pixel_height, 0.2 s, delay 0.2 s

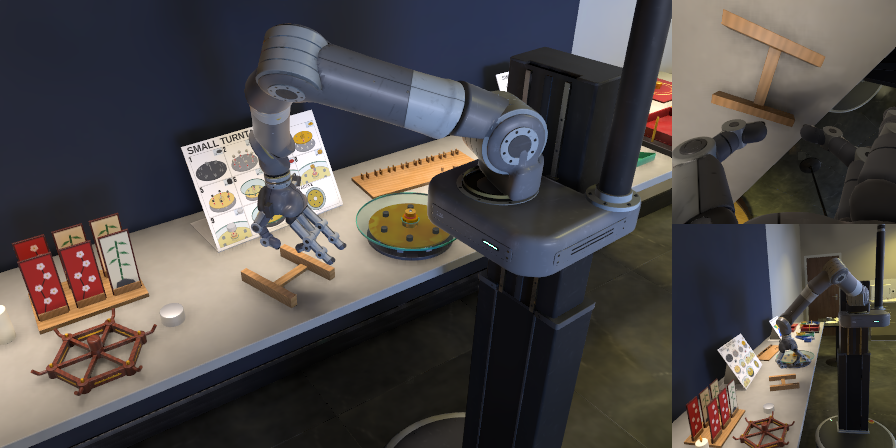R -145 843 1256, 5 100 -2, 92 -6 -39, 41, tips 0 -33 158, 30 125 157, 0 31 160, -30 122 159. Base. Camera 972, -2 53 85, 100 4 0

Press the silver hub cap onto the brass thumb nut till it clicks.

R288247129500500500534t500477516i500484512m500526516r500489508 B500500500
